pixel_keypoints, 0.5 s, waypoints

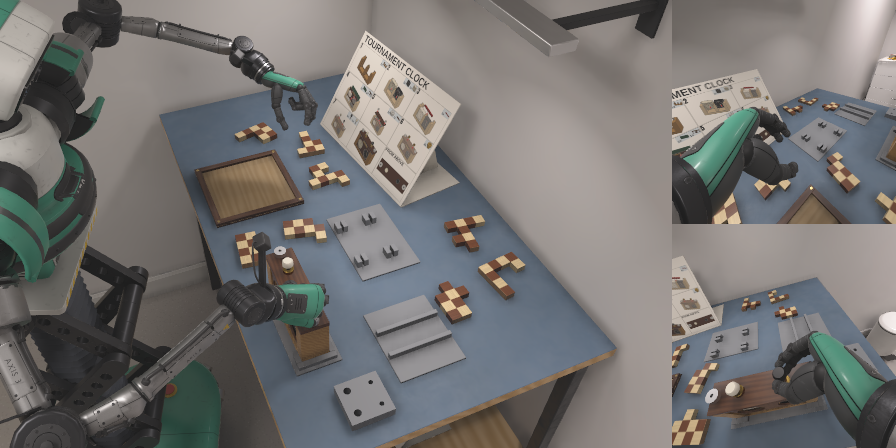R -62 128 1202, -8 1 100, 99 13 7, 15, tips 15 29 125, 24 60 126, 6 58 125, -10 43 56, -22 41 51. L -98 -248 1525, 19 97 11, -97 17 20, 41, tips 14 -19 125, 24 -75 126, 6 -74 125, -10 -40 66, -21 -39 59. Base. Camera 1096, 0 -71 -70

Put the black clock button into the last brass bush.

R469615509462604509473605508t504510498i499490497m500500500r500500500l500500500 L449274500446351500472342500t500500500i500500500m500500500r500500500l500500500 B500500500
